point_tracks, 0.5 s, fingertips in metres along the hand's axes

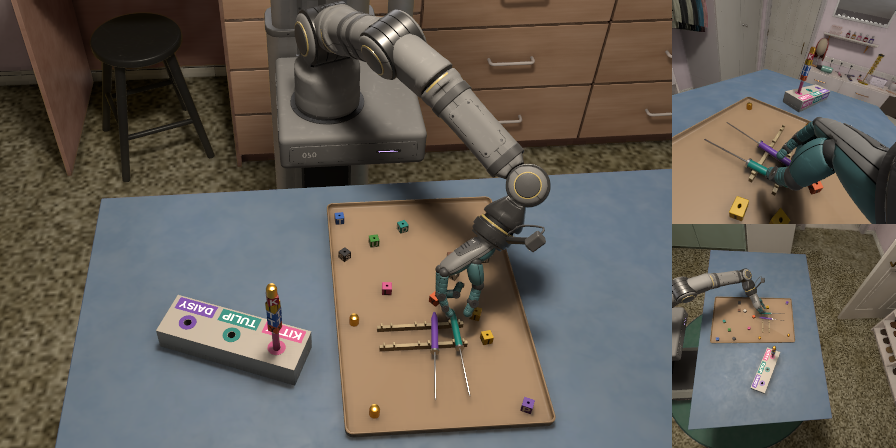R 188 132 1210, 3 97 26, -100 4 -5, 7, tips 13 26 105, 13 53 105, 5 37 62. Base. Camera 1852, 0 -70 -71
0: (458.4, 233.9, 1.179)
1: (466.1, 308.8, 1.211)
2: (448.9, 309.6, 1.209)
3 thumb: (0.013, 0.026, 0.105)
4 index: (0.013, 0.053, 0.105)
5 middle: (0.005, 0.037, 0.062)
base: (0.000, 0.000, 0.000)

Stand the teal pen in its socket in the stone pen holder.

0: (457.9, 254.5, 1.189)
1: (465.6, 328.2, 1.220)
2: (448.6, 329.0, 1.219)
3 thumb: (0.013, 0.026, 0.104)
5 middle: (0.005, 0.036, 0.062)
